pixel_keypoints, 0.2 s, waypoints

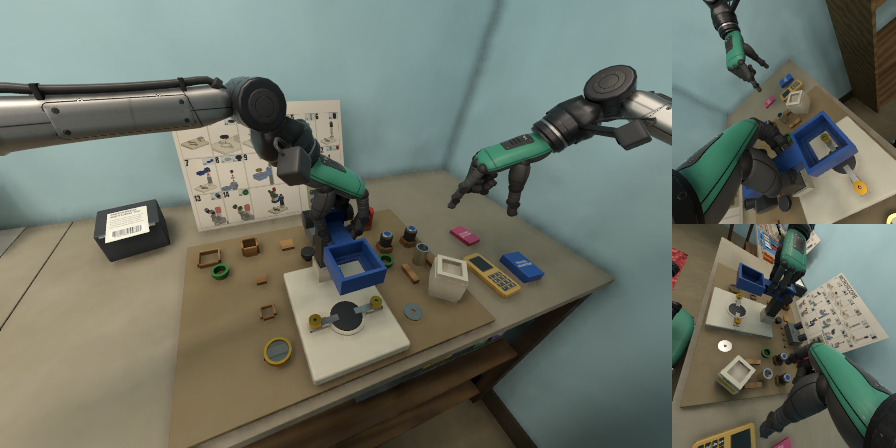R 273 -34 479, -4 79 61, -98 -15 12, 65, tips 15 -9 124, 15 98 126, 7 44 74, -10 40 66, -21 39 60. L 4 15 411, -6 78 63, -93 18 -31, 25, tips 16 -28 124, 23 -68 125, 7 -67 126, -10 -43 56, -22 -42 51. Base. Head -14 26. Camera 440, 5 -79 -61

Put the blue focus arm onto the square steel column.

R656378501648472513611471488t500513501i500489494m500500500r500500500l500500500 L506409500486516498515507502t500501500i500499500m500499500r500501501l501501501 B500500500 E500500
